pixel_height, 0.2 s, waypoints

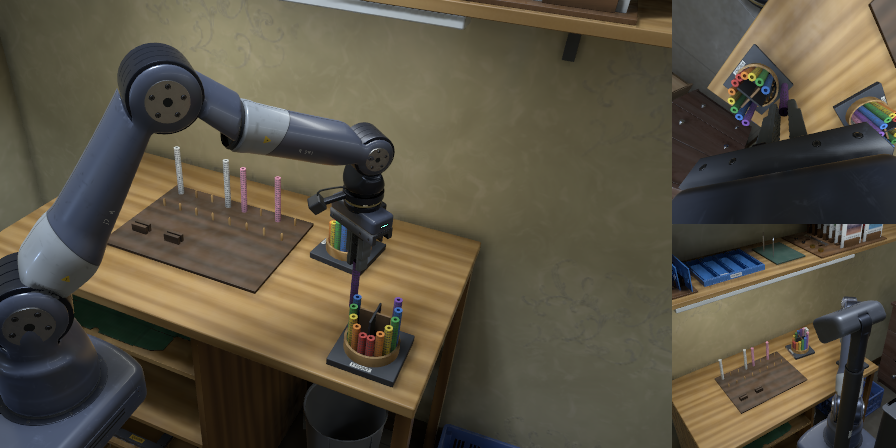R 71 656 876, 0 100 1, -64 -1 77, 14. Base. Camera 831, 3 55 83, 100 -5 0

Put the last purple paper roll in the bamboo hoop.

R362269164499502500498 B500500500
